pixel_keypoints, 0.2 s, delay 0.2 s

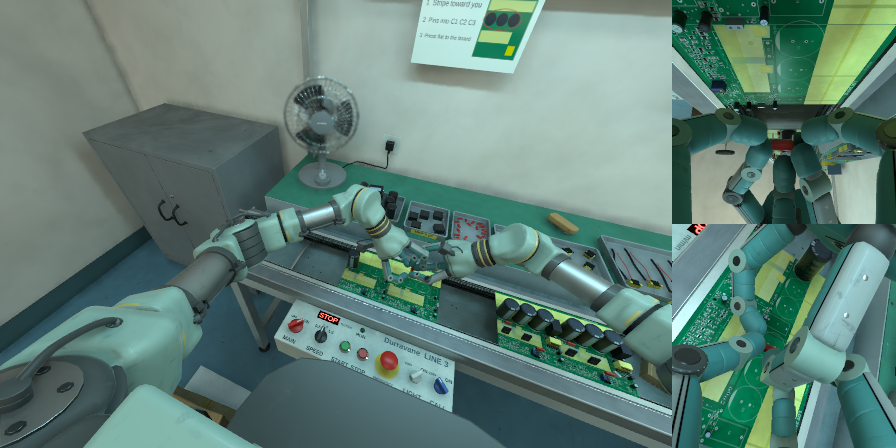R 210 112 668, -72 28 63, 35 -64 69, 10, tips 0 -25 147, 6 4 146, -6 3 146. L 200 124 670, 60 73 34, -3 -41 91, 28, tips 0 23 132, 19 -11 132, -18 -10 132. Base. Head 22 42. Camera 680, 3 -73 -68

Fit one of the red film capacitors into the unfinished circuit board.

R625548500577566505579557495t500509497i495494496m505494496 L545511487566550503574572472t500510502i510495502m490494502 B500500500 E500500
